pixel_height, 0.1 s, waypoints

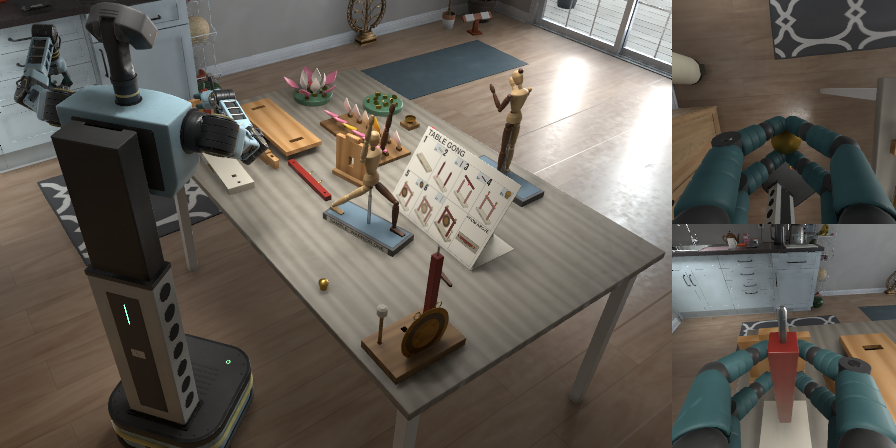R -468 1031 2048, -45 40 80, 87 1 49, 17, tips 19 -17 130, 19 16 130, -19 16 130, -19 -17 130. L -992 993 2032, -8 99 13, 87 0 50, 0, tips 19 8 129, 19 -5 130, -19 -4 129, -19 8 130. Base. Camera 1266, 1 62 79, 100 -1 0

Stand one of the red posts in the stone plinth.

R205098234499500499485t500525488i500458469m500458469r500541471 L059089273500499500500t499492496i500515492m500514492r500483491 B500500500
